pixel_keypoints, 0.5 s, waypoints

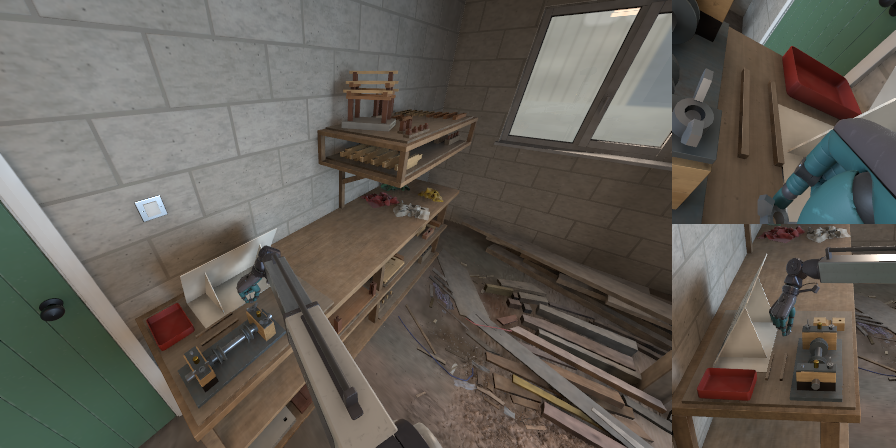R -366 323 1026, 0 85 53, -94 18 -29, 1, tips 15 31 122, 16 60 122, 7 33 75, -8 29 68, -17 31 60. Base. Camera 1685, 0 -85 -53

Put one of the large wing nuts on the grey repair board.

R417579556423607551421608554t501508498i501492498m500500496r500500496l501500498 B500500500
